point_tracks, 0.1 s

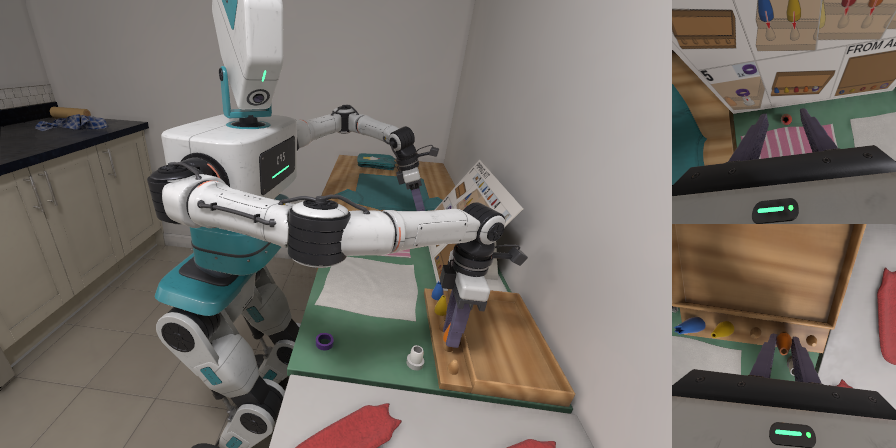R 241 230 723, -5 89 45, -13 44 -89, 28. L 286 -36 1153, 33 86 38, -13 44 -89, 60. Base. Camera 577, 5 -89 -45
0: (463.0, 286.5, 0.669)
1: (448.6, 325.1, 0.744)
2: (452.5, 341.7, 0.701)
10: (412.0, 179.2, 1.107)
11: (422.0, 217.2, 1.118)
12: (419.8, 207.2, 1.189)
base: (0.000, 0.000, 0.000)

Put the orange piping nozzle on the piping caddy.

0: (460.8, 294.4, 0.677)
1: (447.2, 333.4, 0.748)
2: (450.3, 346.8, 0.714)
10: (412.0, 179.2, 1.107)
11: (421.9, 217.2, 1.118)
12: (419.7, 207.2, 1.189)
